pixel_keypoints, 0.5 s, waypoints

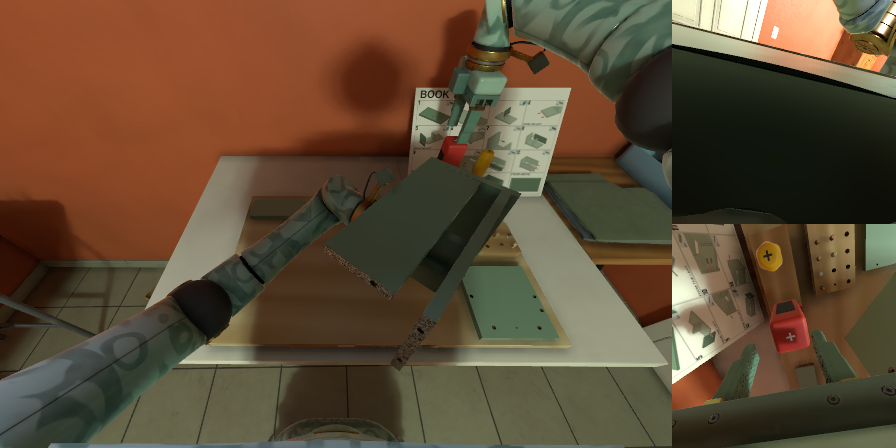R 262 -204 545, 0 64 77, -2 77 -64, 60. L 161 57 392, 76 49 -43, -65 50 -57, 15. Base. Head 0 50. Camera 556, 0 -64 -77

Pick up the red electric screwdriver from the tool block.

R645264498 L538499497600562515606547479 B500500500
